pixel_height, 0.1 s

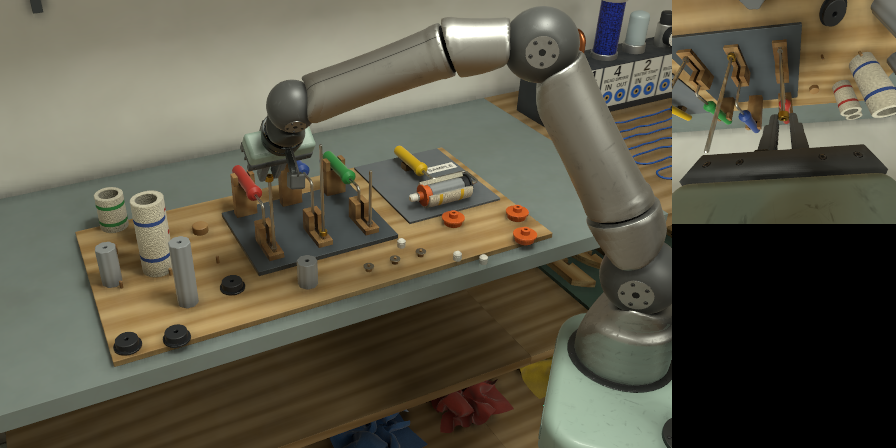R -127 624 1150, -25 80 55, -91 0 -41, 15. Base. Camera 825, -1 54 84, 100 1 0

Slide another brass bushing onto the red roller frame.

R268174196500500500493 B500500500
